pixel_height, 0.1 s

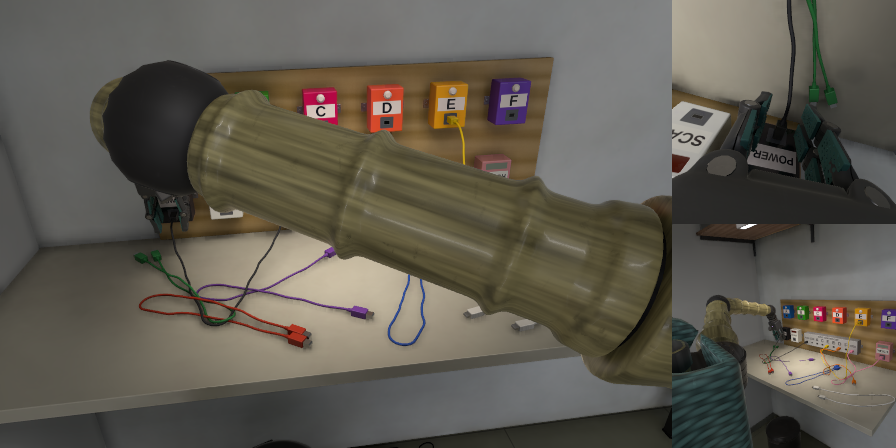R -359 433 923, -5 94 33, -99 0 -13, 42. Base. Camera 527, -1 44 90, 100 3 0

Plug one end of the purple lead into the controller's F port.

R168210115 B500500500
